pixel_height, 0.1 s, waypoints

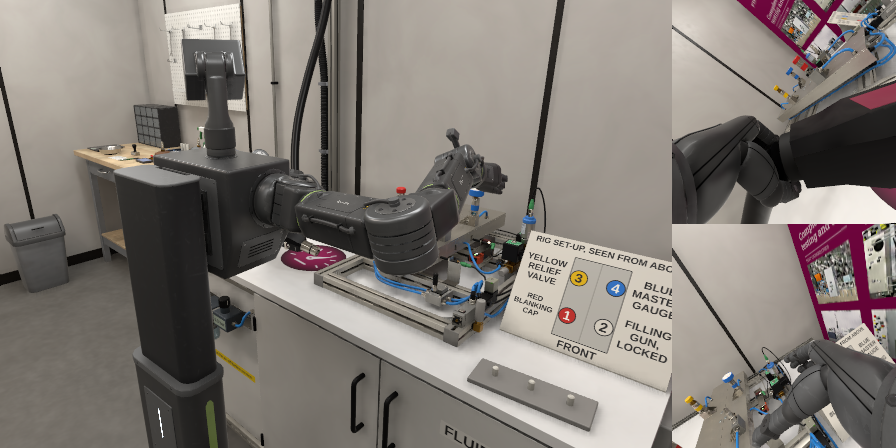R 323 246 1030, -4 43 90, 100 0 4, 81, tips 13 -10 103, 18 89 104, 3 90 105, -11 90 102, -24 88 86. L -121 452 1640, 39 91 15, -92 39 5, 13, tips 10 -14 102, 18 -40 104, 3 -40 106, -10 -50 102, -23 -54 92. Base. Camera 650, 0 33 94, 100 0 0

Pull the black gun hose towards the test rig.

R475177404500499500500t500500500i500500500m500500500r500500500l500500500 L302192200501499501487t508454479i497526485m502513491r500506498l500503500 B500500500
